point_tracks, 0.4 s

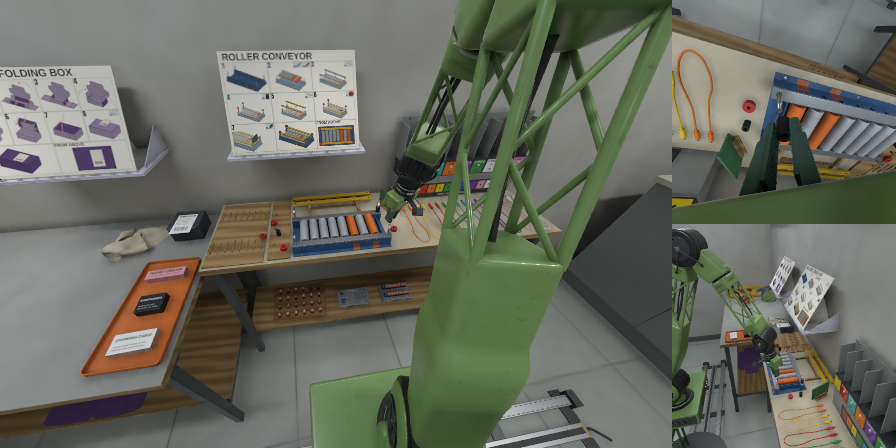R 190 -18 793, -13 61 78, -78 42 -46, 16. Base. Camera 627, 0 -75 -66
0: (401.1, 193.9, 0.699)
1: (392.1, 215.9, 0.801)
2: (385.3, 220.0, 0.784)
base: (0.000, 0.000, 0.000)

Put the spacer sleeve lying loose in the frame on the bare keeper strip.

0: (402.3, 193.9, 0.698)
1: (392.6, 216.3, 0.799)
2: (387.0, 219.6, 0.786)
